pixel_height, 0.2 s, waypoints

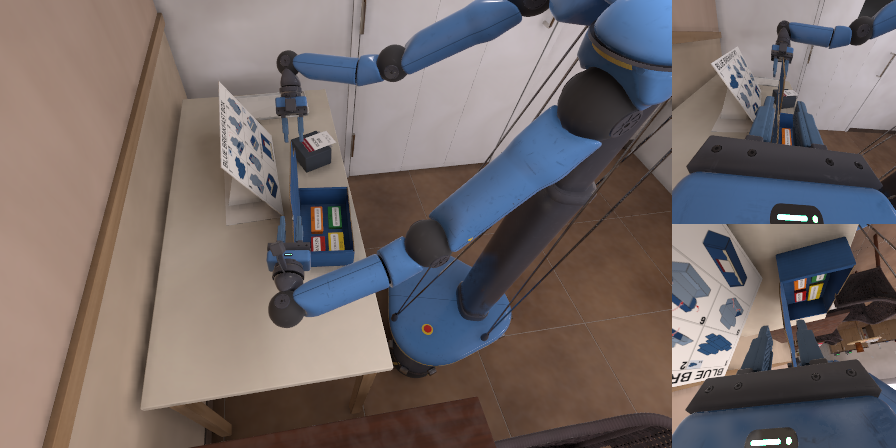R -113 778 905, 7 71 -70, 100 -3 6, 36. L -90 718 529, -4 3 100, 100 0 4, 29. Base. Camera 1002, 2 80 59, 100 -3 0

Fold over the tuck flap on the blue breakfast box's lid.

R293137224 L290221282503497496500 B500500500
